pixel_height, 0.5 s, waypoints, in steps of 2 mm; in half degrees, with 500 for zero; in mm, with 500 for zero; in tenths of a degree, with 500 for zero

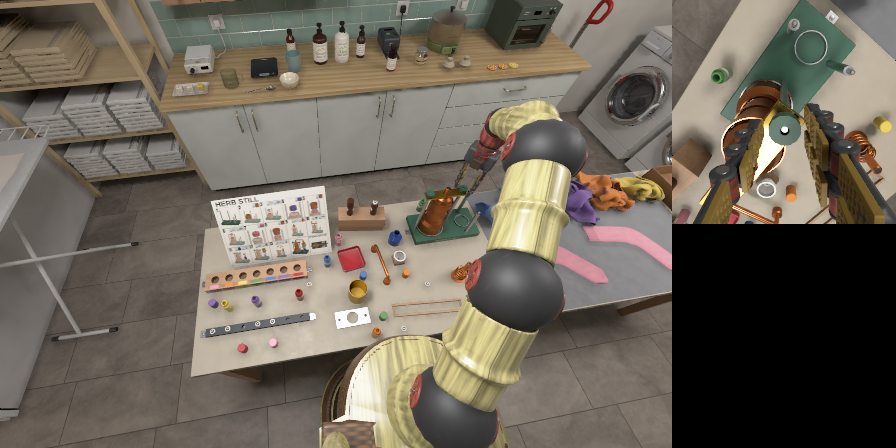R 471 805 672, 0 100 -1, 76 0 -65, 38. Base. Camera 1895, 0 85 53, 100 0 0

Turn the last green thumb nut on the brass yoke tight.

R464185545500500500478 B500500500
